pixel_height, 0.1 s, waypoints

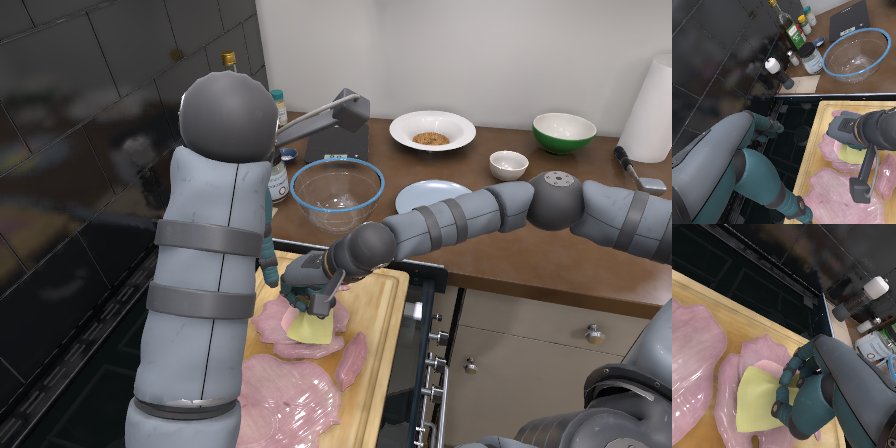R -79 566 451, -5 100 3, -86 -6 51, 0, tips 18 35 106, 19 51 109, 6 45 65, -10 42 57, -21 41 52. L -111 315 349, 0 100 0, 49 0 -87, 96, tips 15 12 123, 21 -106 124, 4 -106 125, -13 -107 122, -28 -104 102. Camera 594, -3 64 77, 100 5 0

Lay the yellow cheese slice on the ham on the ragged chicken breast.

R302309014501500502501t500504498i501496497m500500500r500500500l501499501 L250242279500500500500
